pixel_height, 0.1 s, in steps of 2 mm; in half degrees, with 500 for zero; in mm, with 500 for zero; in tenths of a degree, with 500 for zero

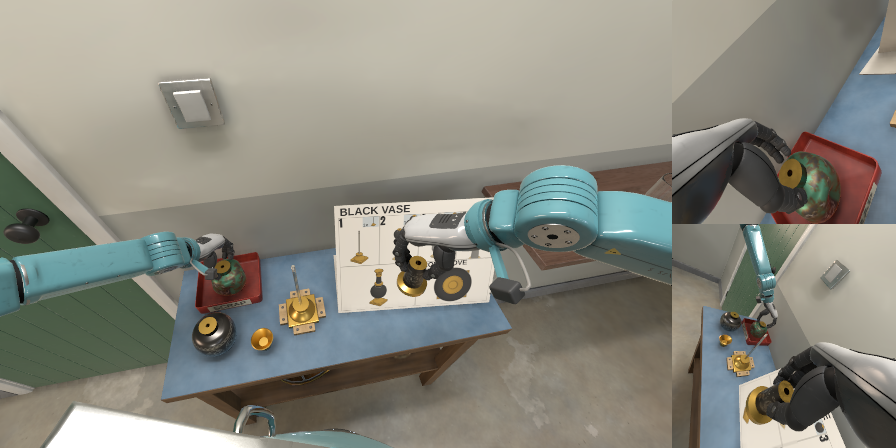R 134 410 260, 0 100 0, -78 0 63, 20, tips 14 28 124, 24 64 125, 5 63 126. L -299 644 415, 0 100 0, -16 0 -99, 48, tips 15 -15 124, 24 -78 125, 6 -78 126. Base. Camera 1494, 0 76 66, 100 0 0

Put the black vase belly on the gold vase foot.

R416267542500500500485t503533486i497481492m500486494 L217263439500492500507t500504500i500496500m500496500 B500500500
